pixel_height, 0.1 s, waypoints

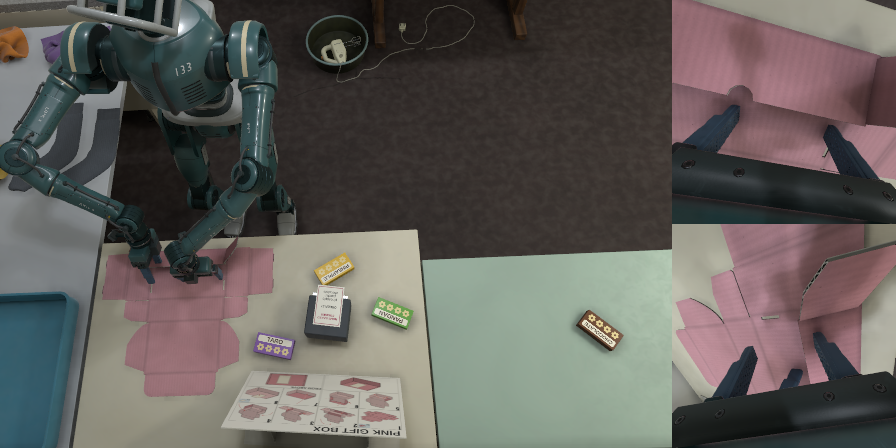R -625 1457 440, 2 91 -42, -2 42 91, 70. L -492 1497 427, 0 100 -1, 100 0 4, 104. Base. Camera 1512, -5 93 37, 100 5 0

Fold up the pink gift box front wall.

R151263069512500501501 L203276000501501499501 B499500500
